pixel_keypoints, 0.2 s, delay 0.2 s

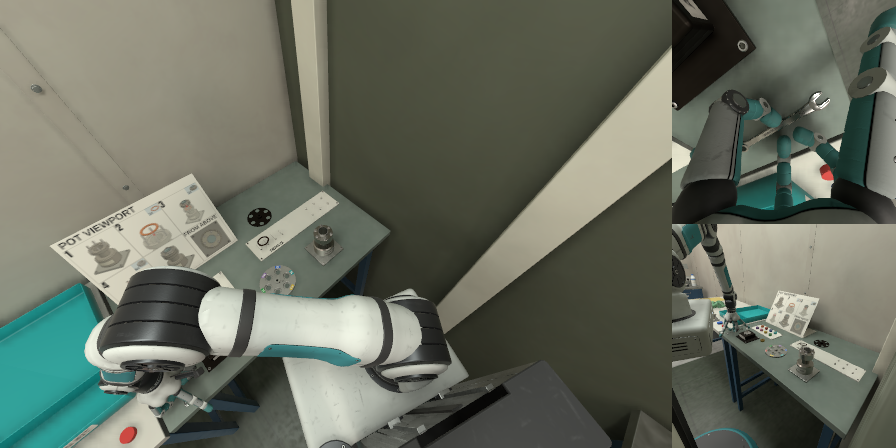R -451 468 743, -3 63 78, -67 56 -49, 22, tips 0 -19 133, 111 -36 130, 11 15 132, -11 16 133, -110 -35 132. Camera 884, 0 -60 -80

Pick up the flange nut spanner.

R324734510349736506338751511t500500500i502499499m500500500r500501500l495498495
